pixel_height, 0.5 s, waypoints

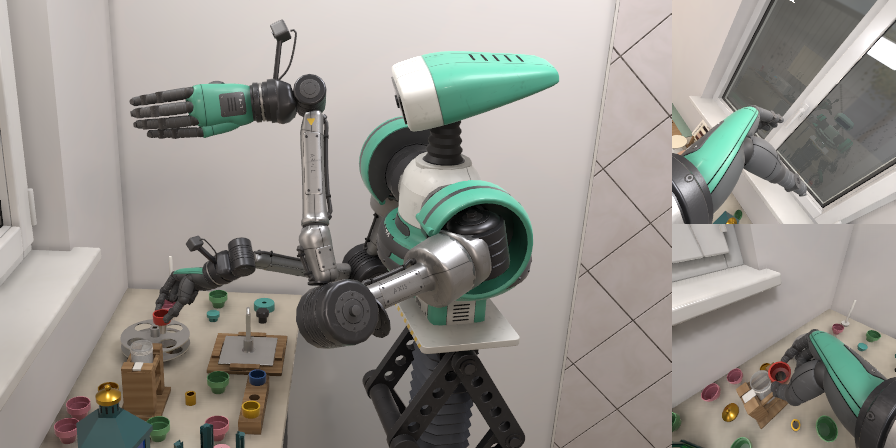R -342 891 1646, -54 78 -33, -53 0 85, 20, tips 15 23 124, 15 70 125, 6 45 63, -10 43 56, -22 42 51. L -250 343 1303, -83 23 51, 54 11 83, 96, tips 15 12 123, 21 -106 124, 4 -106 125, -13 -107 122, -28 -104 102. Base. Camera 1108, 1 38 92, 100 -3 0

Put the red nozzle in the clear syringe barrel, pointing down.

R147319206499500499484t501512498i501489498m500500500r500500500l501499501 L165101765 B500500500
